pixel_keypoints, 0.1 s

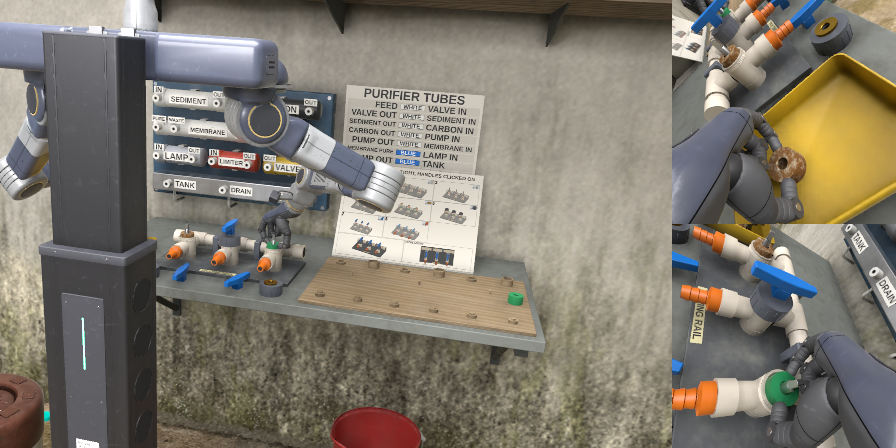R -167 65 1687, -7 96 26, -74 -22 64, 19, tips 17 23 106, 17 70 108, 6 45 63, -10 42 56, -22 41 51. L -600 72 1775, -7 96 26, -98 -12 17, 19, tips 17 -23 107, 17 -70 107, 6 -45 63, -10 -43 56, -22 -42 51. Base. Camera 582, 7 -96 -26

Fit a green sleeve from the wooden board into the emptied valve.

R440470500444538498432531502t500498500i500501500m500499500r500500500l501499500 L290475500282535500298537500t500502500i500499500m500500500r500500500l501501501 B500500500
